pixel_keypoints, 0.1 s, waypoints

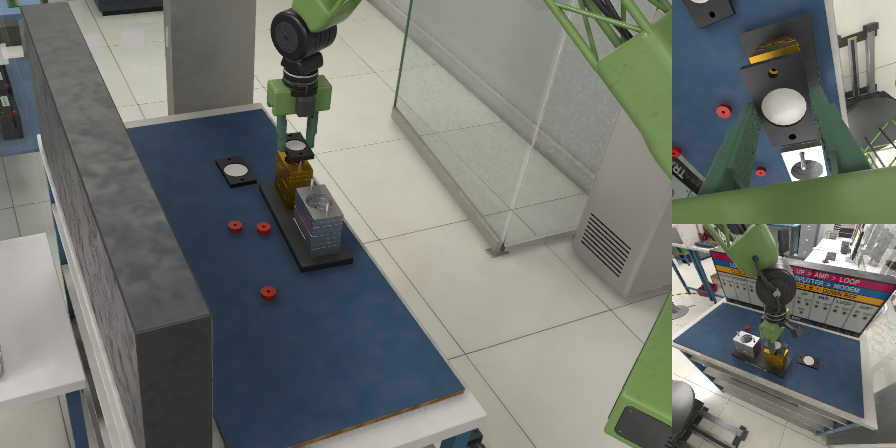R -79 -150 1515, -9 78 62, 93 -16 34, 47. Base. Camera 973, 9 -78 -62

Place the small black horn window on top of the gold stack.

R463308504445392505473386502 B500500500
